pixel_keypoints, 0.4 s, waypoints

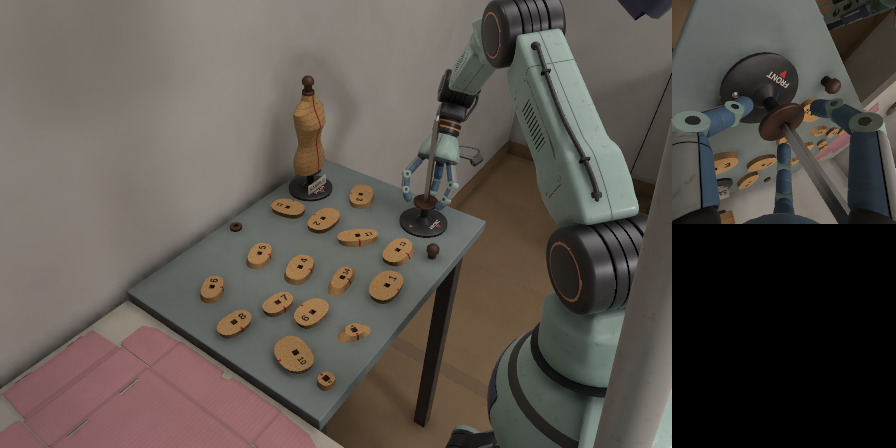R 203 -54 1199, -26 96 11, -35 2 -94, 68, tips 0 -46 146, 34 21 147, -35 20 147. Base. Camera 1576, 1 -79 -61

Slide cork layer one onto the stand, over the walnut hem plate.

R603382500593460503585459498t500497500i502501500m498501500 B499500500
